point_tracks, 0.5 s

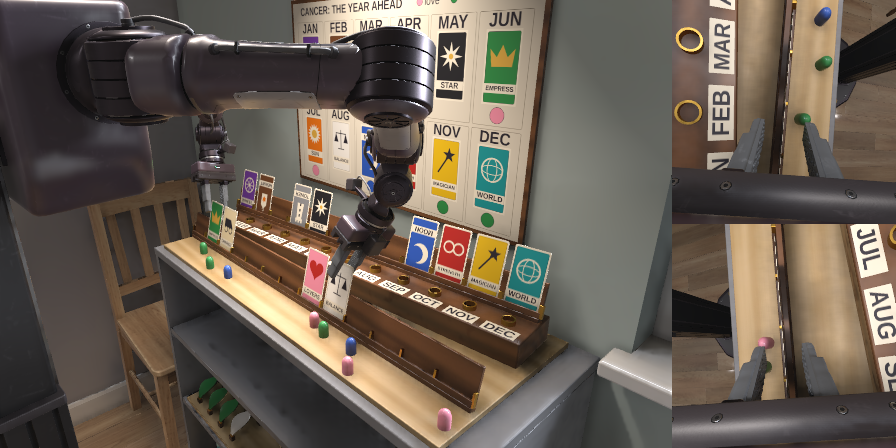R 11 89 957, -43 77 48, 75 0 66, 34. L -324 -44 1332, 12 98 -13, -74 0 -67, 37. Base. Camera 1428, -2 -93 -36
0: (369.0, 221.5, 0.899)
1: (330.3, 269.7, 0.939)
2: (350.8, 268.0, 0.975)
10: (211.7, 163.8, 1.347)
11: (205.8, 206.5, 1.312)
12: (224.8, 206.9, 1.351)
base: (0.000, 0.000, 0.000)

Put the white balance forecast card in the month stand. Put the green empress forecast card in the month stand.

0: (369.6, 221.9, 0.898)
1: (337.5, 269.6, 0.949)
2: (345.1, 269.0, 0.963)
10: (212.1, 163.8, 1.347)
11: (212.5, 206.6, 1.325)
12: (219.2, 206.8, 1.338)
